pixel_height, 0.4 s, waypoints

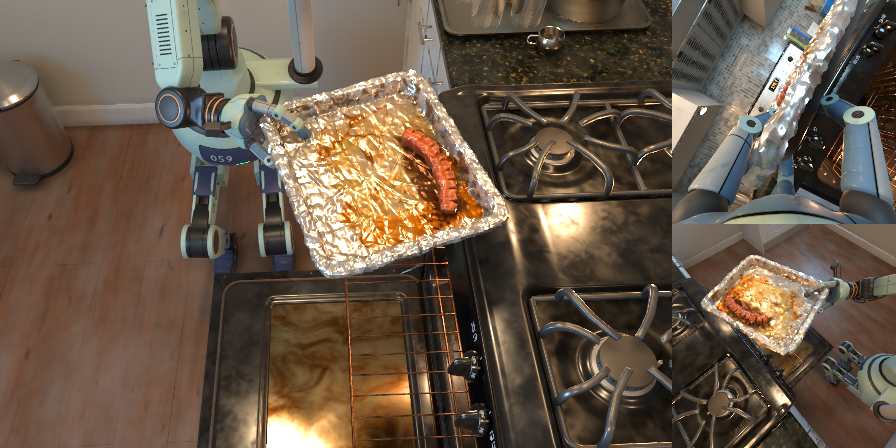R -65 710 717, 88 -17 -44, 16 98 -7, 35, tips 0 5 141, 29 22 146, -28 21 146. Camera 1467, -2 80 60, 100 2 0

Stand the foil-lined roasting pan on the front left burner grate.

R387111749499484498485t500510492i493482496m508482495
